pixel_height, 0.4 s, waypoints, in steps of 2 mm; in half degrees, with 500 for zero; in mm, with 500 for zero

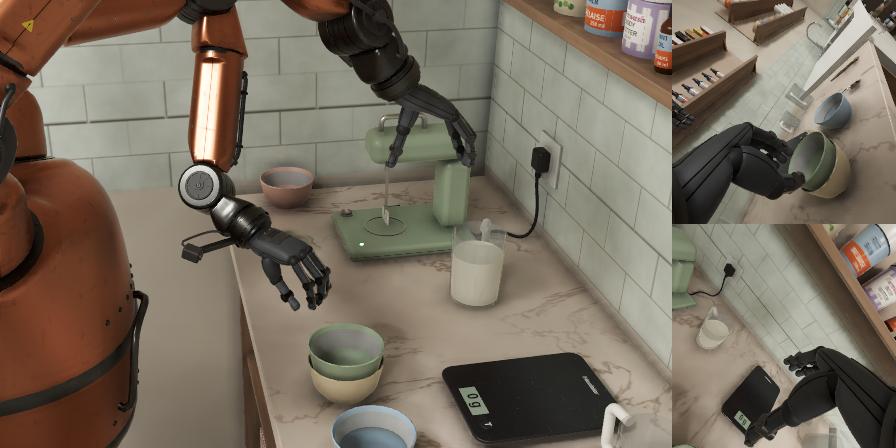R 129 481 1131, 0 100 0, 98 0 21, 81, tips 13 -10 103, 18 89 104, 3 90 105, -11 90 102. L -36 692 1106, 39 89 -22, -73 44 52, 23, tips 13 -22 104, 17 -57 105, 3 -57 105, -11 -58 102. Camera 1698, 1 46 89, 100 -1 0

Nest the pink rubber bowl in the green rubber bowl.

R427157609 L288250504500471502501t500500500i500500500m500500500r500500500
